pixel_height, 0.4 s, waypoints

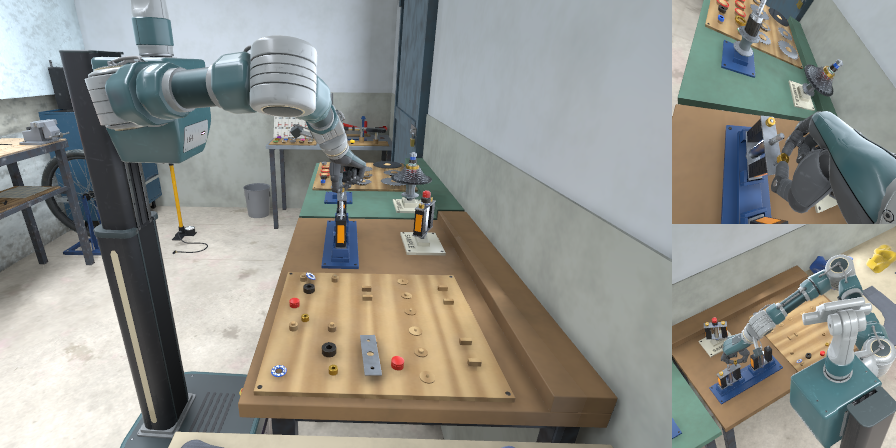R 21 318 989, 0 100 1, 55 0 83, 2, tips 18 34 106, 18 57 108, 7 45 63, -10 42 56, -22 42 51. Base. Camera 440, 0 38 92, 100 -1 0

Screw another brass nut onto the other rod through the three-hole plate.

R342193119500500500498t501506497i501492496m500500500r500500500l500500500 B500500500
